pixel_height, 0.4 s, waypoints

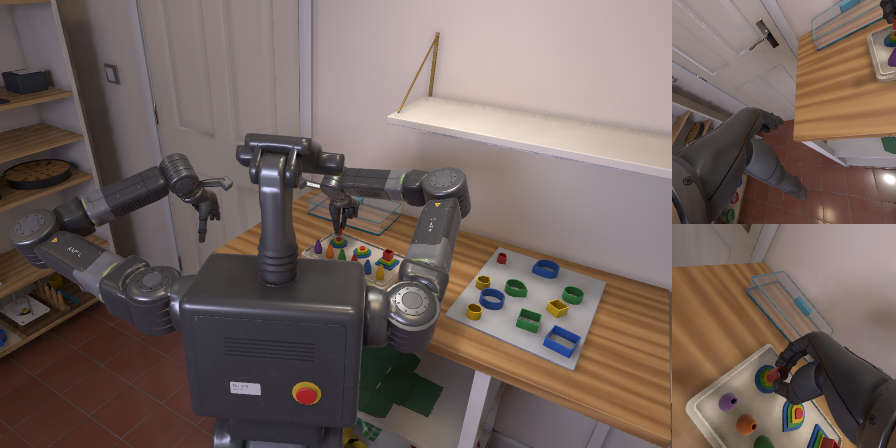R 25 687 1216, 0 100 -1, 25 0 97, 16, tips 15 30 124, 24 62 125, 6 62 125, -10 43 56, -22 42 51. L -321 622 1092, 0 100 0, -8 0 -100, 96, tips 15 12 123, 21 -106 124, 4 -106 125, -13 -107 122, -28 -104 102. Base. Camera 758, 1 49 87, 100 -2 0

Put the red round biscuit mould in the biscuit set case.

R337229062501500500486t501513496i499492497m500495498r500500500l500500500 L208226136500500500500 B500500500
